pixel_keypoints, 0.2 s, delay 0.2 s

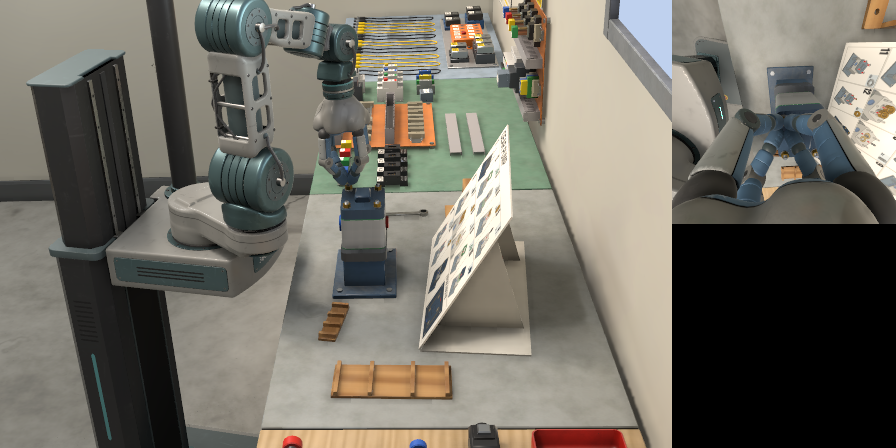R 22 -97 1794, 11 92 38, 63 23 -74, 7, tips 0 -13 157, 12 0 158, 0 13 157, -13 0 157. Base. Camera 1713, -5 -90 -44

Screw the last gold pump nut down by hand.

R504337500505426494516424505t500500500i499500499m500499499r500500500 B500500500
